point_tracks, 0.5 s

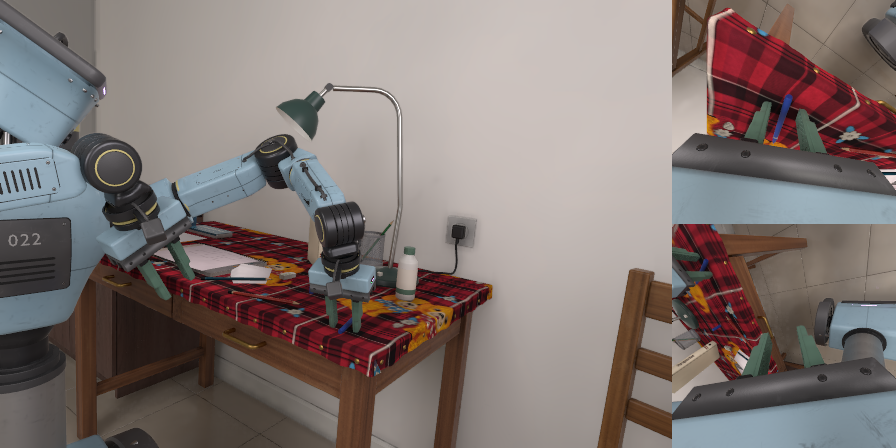R -249 89 670, 22 80 55, -59 56 -58, 36. L 17 186 822, 6 89 45, -93 -11 35, 36. Camera 319, 7 -99 -15
0: (137.5, 217.6, 0.604)
1: (188.2, 269.2, 0.687)
2: (158.9, 292.4, 0.654)
10: (340.8, 267.5, 0.768)
11: (330.3, 318.2, 0.832)
12: (358.1, 323.9, 0.812)

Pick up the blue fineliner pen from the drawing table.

0: (137.4, 217.7, 0.604)
1: (188.1, 269.3, 0.687)
2: (158.8, 292.5, 0.654)
10: (340.6, 268.4, 0.768)
11: (339.0, 320.8, 0.826)
12: (348.9, 322.8, 0.819)
